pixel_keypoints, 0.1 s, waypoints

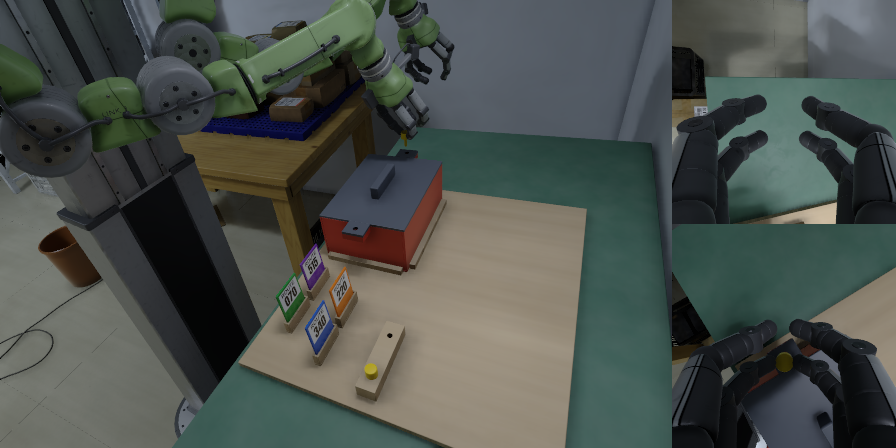R 153 -204 876, 51 50 70, 54 45 -71, 10, tips 18 -13 146, 18 13 147, -18 14 147, -18 -15 147. L 246 -376 1049, 52 54 67, 79 -1 -61, 30, tips 18 23 146, 18 -23 147, -18 -23 146, -18 23 147. Base. Camera 565, -16 -78 -60

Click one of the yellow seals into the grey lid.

R548291504567350506578358501t500500500i500500500m500492497r500509497 L579211499606270501589276497t500500500i500499500m500500500r500500500 B500500500
